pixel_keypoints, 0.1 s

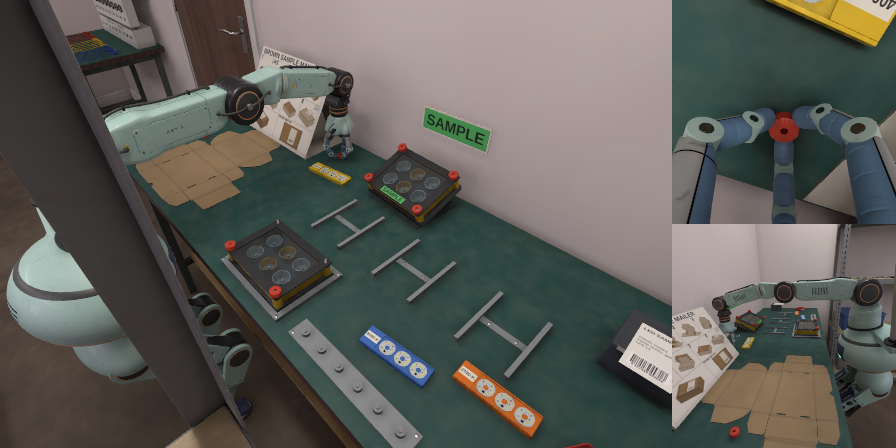R 16 -241 1321, 5 76 65, -63 -49 61, 20, tips 0 -17 146, 16 8 146, -17 10 146. Base. Camera 694, -4 -76 -65

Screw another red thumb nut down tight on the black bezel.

R502344495506395499501391492t500512494i484491491m516491491 B500500500
